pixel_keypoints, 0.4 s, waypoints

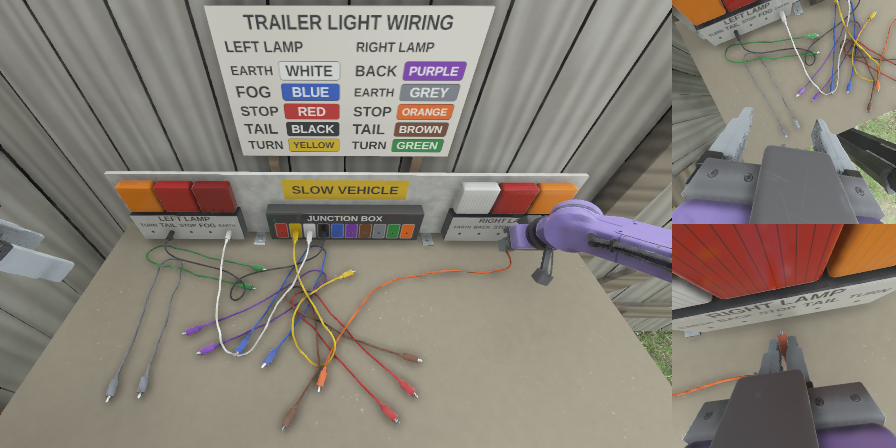R 421 52 723, 0 23 97, 100 0 0, 12. L -404 42 404, 21 41 89, 83 40 -38, 80. Base. Head 0 46. Camera 622, 0 -69 -72

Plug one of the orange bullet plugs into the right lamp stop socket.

R701516500664530500673530500 L108488500 B500500500
